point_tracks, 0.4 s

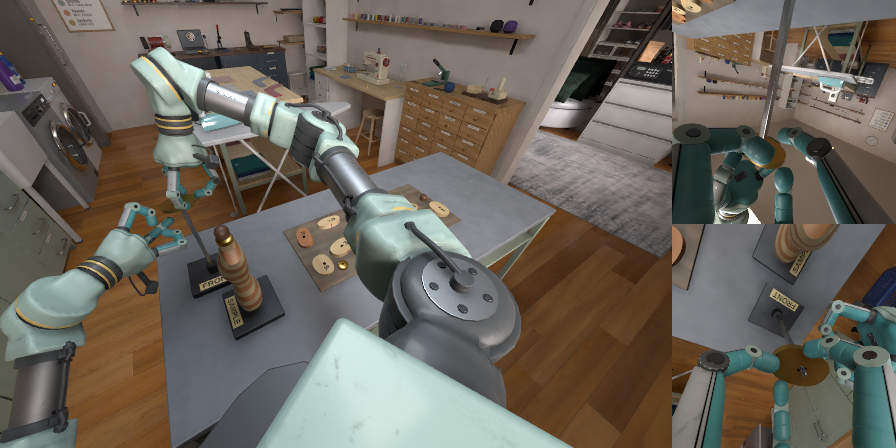R -329 -57 560, -14 81 56, -84 21 -51, 37, tips 0 -14 129, 30 14 138, -29 13 135. L -380 -5 557, 16 -55 82, -74 48 47, 10, tips 0 0 146, 17 -9 108, -16 -10 108. Base. Head -59 42. Camera 597, 0 -74 -67
0: (178.9, 145.6, 0.493)
1: (204.1, 196.0, 0.575)
2: (175.7, 199.9, 0.546)
3: (0.000, -0.014, 0.129)
4: (0.030, 0.014, 0.138)
5: (-0.029, 0.013, 0.135)
10: (120.8, 255.8, 0.459)
11: (164.5, 223.9, 0.564)
12: (169.9, 217.6, 0.550)
13: (0.000, 0.000, 0.146)
14: (0.017, -0.009, 0.108)
15: (-0.016, -0.010, 0.108)
base: (0.000, 0.000, 0.000)
head: (-1.026, 0.735)

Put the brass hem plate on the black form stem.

0: (183.0, 155.0, 0.506)
1: (203.5, 203.5, 0.584)
2: (183.2, 206.5, 0.563)
3: (0.000, -0.015, 0.129)
4: (0.020, 0.012, 0.134)
5: (-0.018, 0.011, 0.131)
10: (120.7, 255.9, 0.459)
11: (164.4, 224.0, 0.564)
12: (169.9, 217.6, 0.550)
14: (0.017, -0.010, 0.108)
15: (-0.016, -0.009, 0.108)
